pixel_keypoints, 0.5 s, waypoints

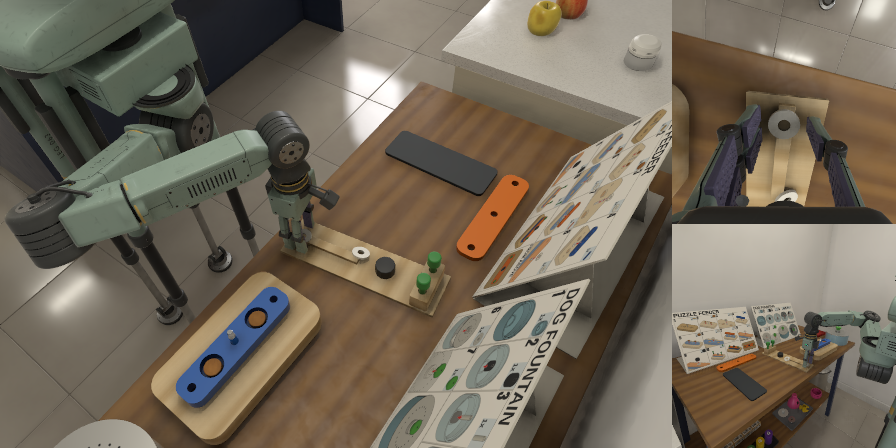R -66 15 1006, 8 60 79, 39 -75 53, 48. Base. Camera 1689, -8 -60 -80

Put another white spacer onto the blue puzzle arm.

R457450500460524505471495495
